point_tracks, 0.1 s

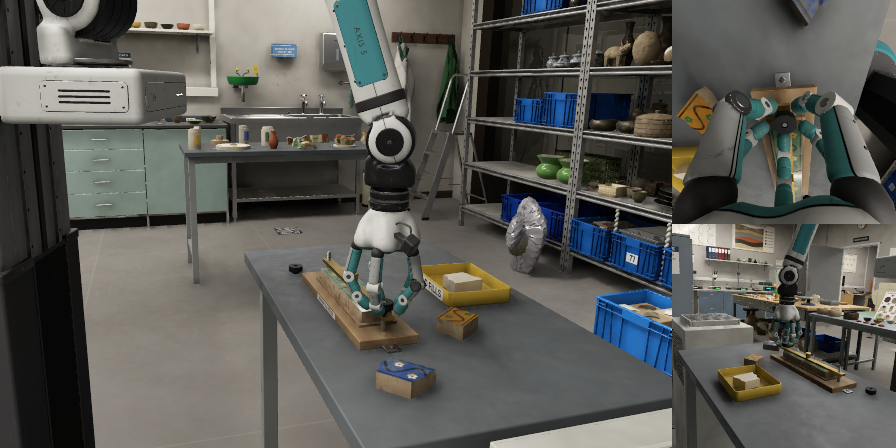R 77 121 934, -2 97 22, -76 -16 63, 38, tips 0 -27 146, 26 -8 146, 16 22 146, -16 22 146, -26 -8 146. Base. Camera 397, 2 -97 -23
0: (387.2, 225.8, 0.908)
1: (399.3, 305.0, 0.916)
2: (369.3, 296.0, 0.953)
3: (0.000, -0.027, 0.146)
4: (0.026, -0.008, 0.146)
5: (0.016, 0.022, 0.146)
6: (-0.016, 0.022, 0.146)
7: (-0.026, -0.008, 0.146)
base: (0.000, 0.000, 0.000)

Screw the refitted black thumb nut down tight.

0: (387.1, 226.0, 0.907)
1: (397.2, 302.8, 0.926)
2: (371.0, 298.1, 0.944)
3: (0.000, -0.020, 0.146)
4: (0.019, -0.007, 0.146)
5: (0.012, 0.017, 0.146)
6: (-0.012, 0.017, 0.146)
7: (-0.019, -0.006, 0.146)
